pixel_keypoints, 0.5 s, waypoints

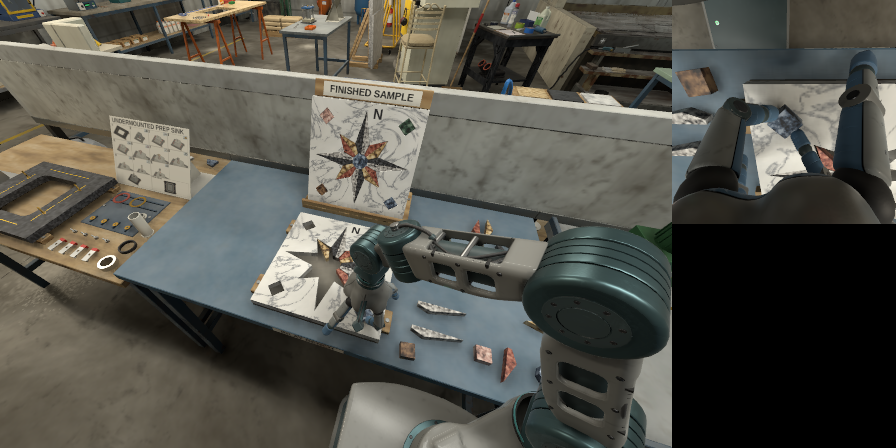R 74 226 668, 1 69 73, -46 -64 61, 31, tips 0 -23 156, 109 0 150, 0 27 157, -97 0 155. Base. Camera 693, 0 -68 -73

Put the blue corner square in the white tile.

R533590485536645476521609498t500486501i511500492m500509500r482500490 B500500500
